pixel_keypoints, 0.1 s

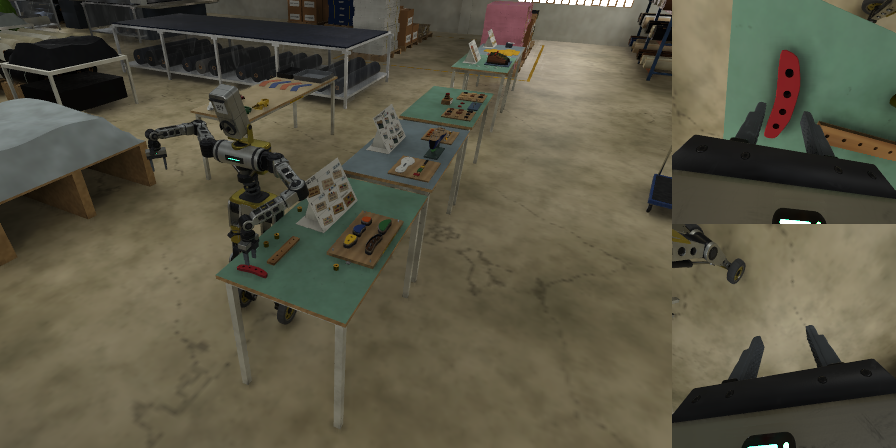R -1056 -334 2493, -1 84 54, -92 21 -35, 60. L -411 169 2003, -2 84 55, 38 -50 78, 49. Base. Camera 1313, 1 -84 -54

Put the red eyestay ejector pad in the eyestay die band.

R320388500 L413524504419548504411560504
